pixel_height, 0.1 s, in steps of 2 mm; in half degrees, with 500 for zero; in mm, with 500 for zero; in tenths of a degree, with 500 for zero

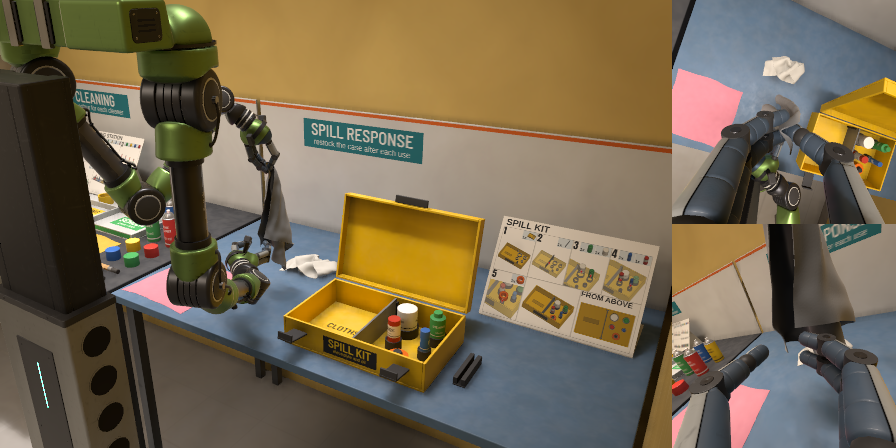R -246 723 1624, 23 0 97, 95 20 -22, 33, tips 0 -26 145, 12 25 147, -12 24 146. L -205 489 1660, 20 93 32, 94 -10 -32, 0, tips 0 5 145, 12 -3 147, -12 -1 147. Base. Camera 1736, 0 38 93, 100 1 0

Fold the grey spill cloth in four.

R258242506500500500501t500500500i500500500m500501500 L266165624t500480489i500517491m500517491 B500500500
